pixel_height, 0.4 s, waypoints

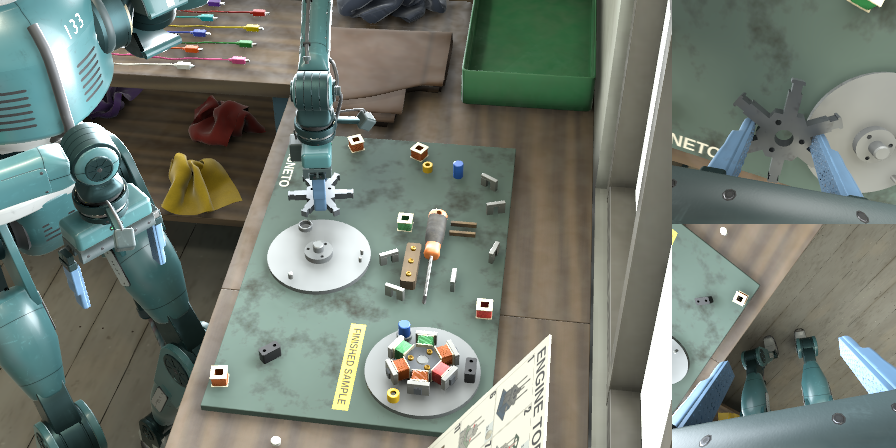R -342 1044 1070, 0 100 0, -76 0 -65, 110. L -88 1240 1460, 0 100 0, -1 0 -100, 58. Base. Camera 1301, -3 67 74, 100 5 0

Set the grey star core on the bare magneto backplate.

R120275256 L315224072499467499461 B500500500
